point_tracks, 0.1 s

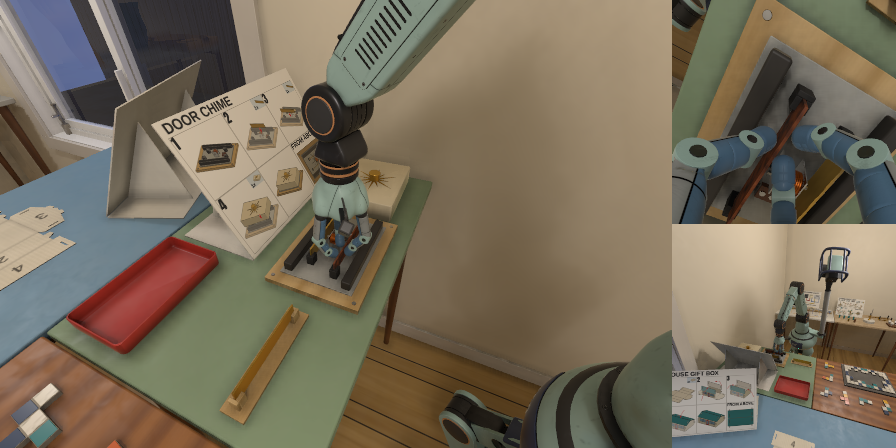R 9 42 567, 2 78 62, -91 -24 34, 15, tips 0 -15 147, 13 8 147, -14 7 147. Base. Camera 1255, -2 -77 -63
0: (338.6, 190.5, 0.493)
1: (348.5, 248.1, 0.561)
2: (331.3, 243.0, 0.573)
3: (0.000, -0.015, 0.147)
4: (0.013, 0.008, 0.147)
5: (-0.014, 0.007, 0.147)
base: (0.000, 0.000, 0.000)

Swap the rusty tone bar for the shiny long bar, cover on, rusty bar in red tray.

0: (338.8, 197.2, 0.501)
1: (345.9, 252.4, 0.571)
2: (333.8, 248.8, 0.580)
3: (0.000, -0.010, 0.147)
4: (0.009, 0.005, 0.147)
5: (-0.009, 0.005, 0.147)
